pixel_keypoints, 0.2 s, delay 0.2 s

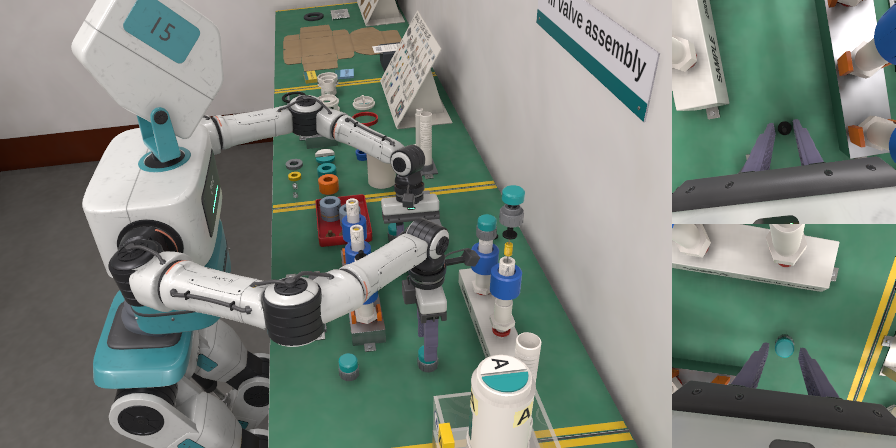R 182 236 1263, 9 81 58, 8 57 -82, 56. L 185 94 1535, 9 92 39, -100 9 1, 34. Base. Camera 994, -8 -82 -57

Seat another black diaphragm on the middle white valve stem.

L573488500570557500580556500
